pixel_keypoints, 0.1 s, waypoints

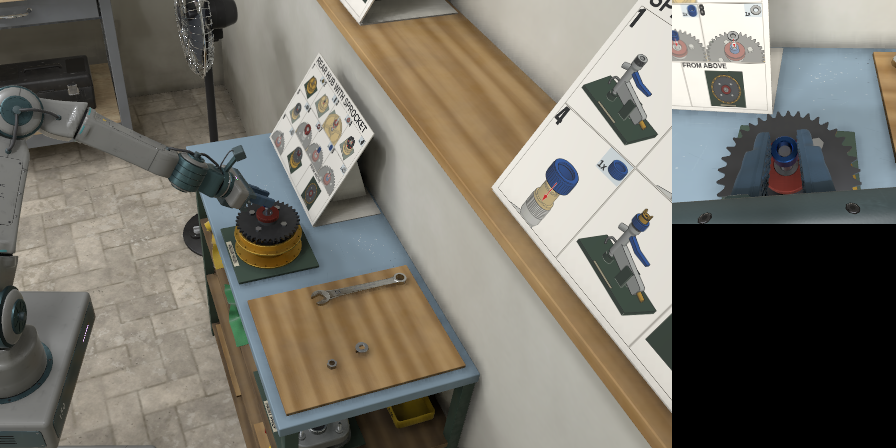R -164 -60 1682, 68 23 70, 47 59 -65, 21. Base. Camera 2067, 4 -75 -66

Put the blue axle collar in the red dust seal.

R391452509428468505431476513 B500500500
